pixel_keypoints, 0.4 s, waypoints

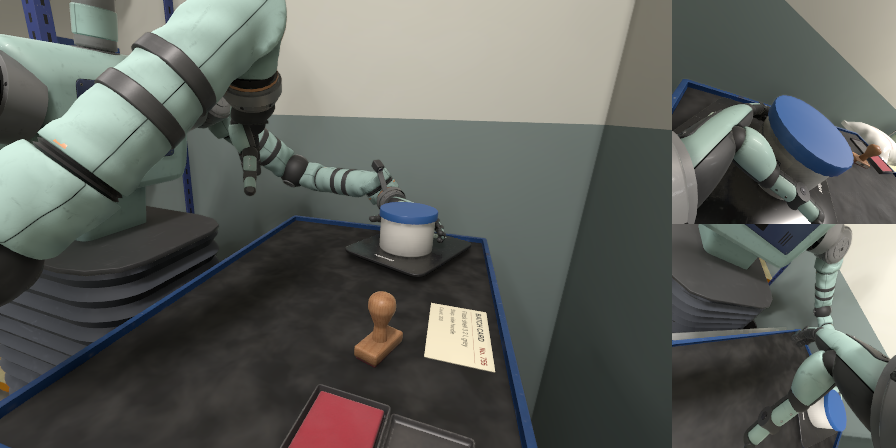R -111 -52 462, 3 95 32, -22 -30 93, 81, tips 13 -27 93, 18 105 94, 4 106 95. L 134 10 684, -35 50 -79, -93 -24 27, 81, tips 12 28 92, 18 -106 93, 3 -107 94. Camera 269, 2 -95 -31

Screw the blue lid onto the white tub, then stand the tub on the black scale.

R404293500t500500500i500500500 L582443548550472554598488556t499500500i500499500m500500500
